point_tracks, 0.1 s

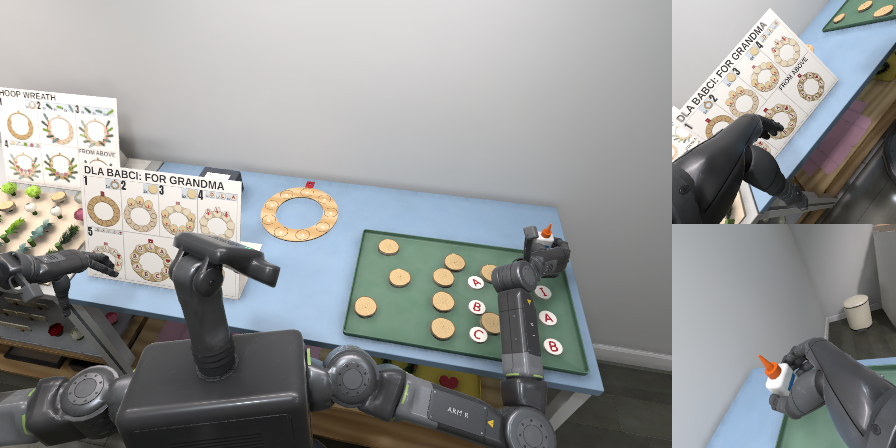R 521 43 1051, 18 -38 91, 98 12 -15, 38, tips 15 19 124, 20 72 125, 4 72 126, -13 73 121, -28 68 109. L -530 144 898, 3 68 73, -52 64 -57, 96, tips 15 12 123, 21 -106 124, 4 -106 125, -13 -107 122, -28 -104 102. Base. Camera 880, -1 -70 -71
0: (556.0, 262.0, 0.942)
1: (529.7, 238.5, 1.056)
2: (553.9, 241.3, 1.047)
3: (0.015, 0.019, 0.124)
4: (0.020, 0.072, 0.125)
5: (0.004, 0.072, 0.126)
6: (-0.013, 0.073, 0.121)
7: (-0.028, 0.068, 0.109)
10: (60.0, 255.3, 0.810)
11: (65.1, 310.5, 0.865)
12: (111.0, 271.0, 0.931)
13: (0.015, 0.012, 0.123)
14: (0.021, -0.106, 0.124)
15: (0.004, -0.106, 0.125)
16: (-0.013, -0.107, 0.122)
17: (-0.028, -0.104, 0.102)
base: (0.000, 0.000, 0.000)

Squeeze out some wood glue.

0: (554.4, 265.3, 0.950)
1: (531.6, 242.1, 1.062)
2: (549.3, 244.1, 1.056)
3: (0.016, 0.031, 0.122)
4: (0.021, 0.065, 0.124)
5: (0.004, 0.069, 0.125)
6: (-0.013, 0.072, 0.121)
10: (60.0, 255.3, 0.810)
11: (65.0, 310.5, 0.865)
12: (111.0, 271.1, 0.931)
